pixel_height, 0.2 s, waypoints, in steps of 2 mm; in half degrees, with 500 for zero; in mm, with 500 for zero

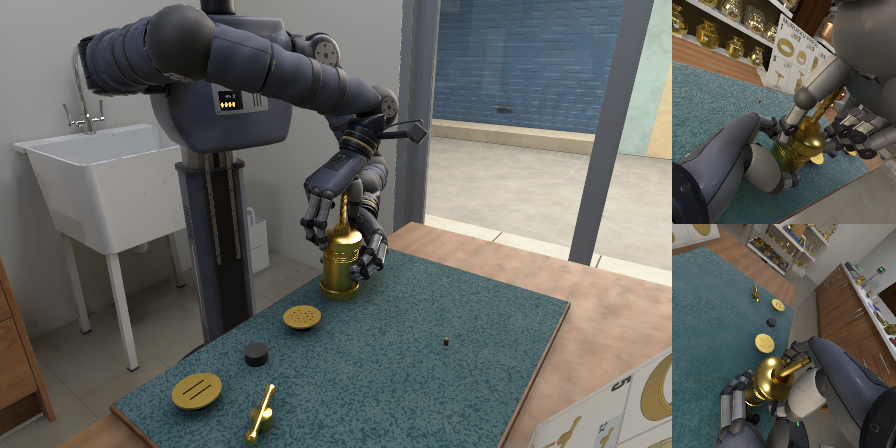R -3 294 658, -2 100 -1, -73 -2 -69, 57, tips 12 9 124, 23 83 125, 5 79 125, -10 42 56, -22 42 51. L 5 349 657, -62 40 -67, -73 0 68, 51, tips 17 -16 124, 23 -82 125, 6 -81 126, -11 -43 56, -22 -42 51. Camera 1214, 0 39 92, 100 1 0

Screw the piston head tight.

R336234460500500500486t508506501i500495500m501499500r500500500l500500500 L340263433500500500485t499472494i499520497m500517496r500500500l500500500
